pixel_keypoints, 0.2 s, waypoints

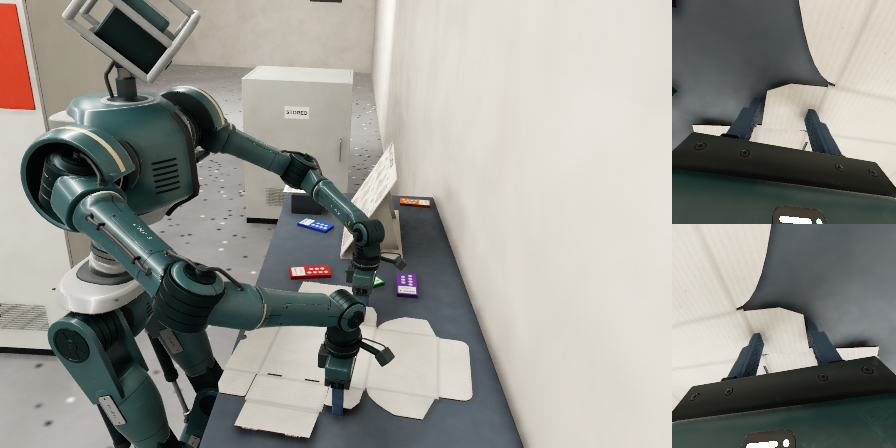R 10 340 1060, -3 89 46, -19 45 -87, 59. L 67 217 1350, -6 94 34, -19 32 -93, 60. Base. Camera 753, 4 -92 -40

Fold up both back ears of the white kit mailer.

R507673502508722501501766501 L529559491523634493526615489 B500500500
